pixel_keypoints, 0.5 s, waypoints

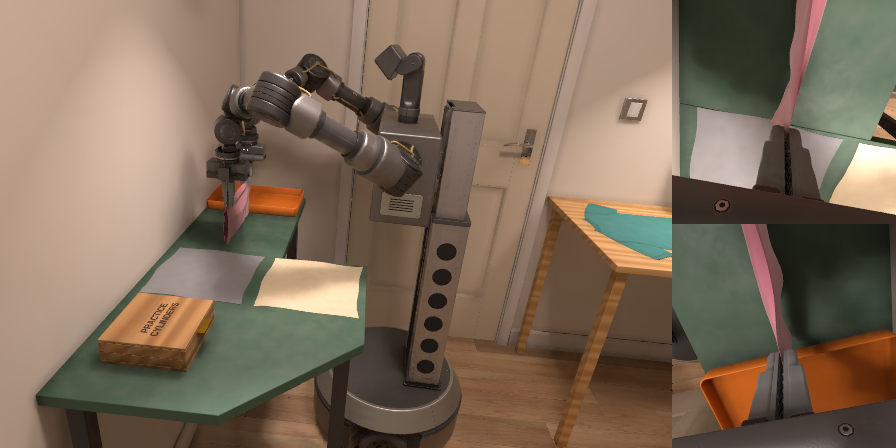R -289 -144 1538, -7 92 39, -99 -10 6, 2. L -308 -65 1352, -7 92 39, 99 10 -6, 2. Base. Camera 642, 7 -91 -40

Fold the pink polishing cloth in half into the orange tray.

R411379500413432500409432499 L392404499396465499390464499 B500500500
